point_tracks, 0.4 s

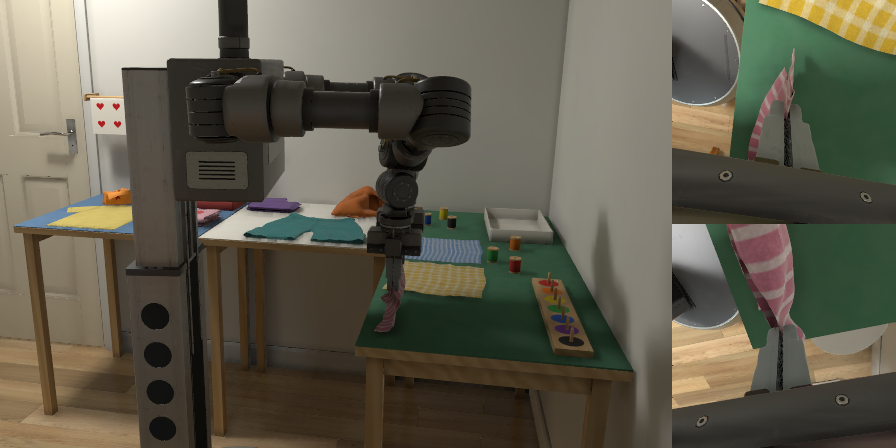R 122 129 1344, -1 97 25, 98 6 -18, 2. L 152 84 1521, -1 97 25, 98 6 -18, 3. Base. Camera 1332, 1 -97 -25
0: (394.1, 229.2, 1.314)
1: (387.0, 283.3, 1.345)
2: (397.3, 284.0, 1.342)
10: (400.0, 209.4, 1.491)
11: (403.0, 258.3, 1.519)
12: (393.4, 257.6, 1.523)
base: (0.000, 0.000, 0.000)

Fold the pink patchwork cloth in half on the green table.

0: (384.3, 231.7, 1.319)
1: (378.1, 285.5, 1.351)
2: (387.4, 286.2, 1.347)
10: (392.9, 211.7, 1.495)
11: (396.5, 260.4, 1.523)
12: (385.8, 259.6, 1.527)
